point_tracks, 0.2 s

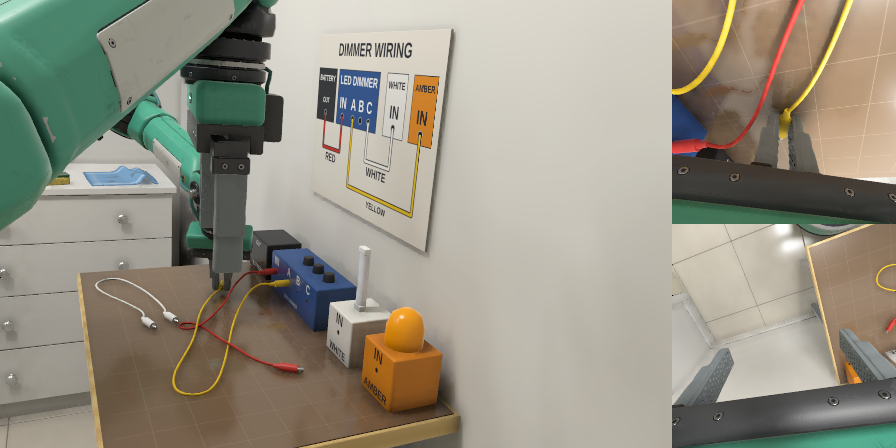R -96 7 483, -8 96 25, -29 -26 92, 110. L -214 109 1106, -8 82 57, -100 -6 -6, 11. Base. Camera 424, 8 -96 -25
0: (222.3, 80.7, 0.453)
1: (227.6, 256.8, 0.423)
2: (210.0, 211.8, 0.543)
10: (219.0, 229.1, 1.039)
11: (212.5, 280.9, 1.106)
12: (229.0, 281.9, 1.107)
base: (0.000, 0.000, 0.000)

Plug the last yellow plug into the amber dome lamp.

0: (222.0, 80.6, 0.452)
1: (227.3, 256.9, 0.423)
2: (209.8, 211.7, 0.542)
10: (221.1, 221.2, 1.018)
11: (218.6, 274.6, 1.085)
12: (229.5, 275.5, 1.085)
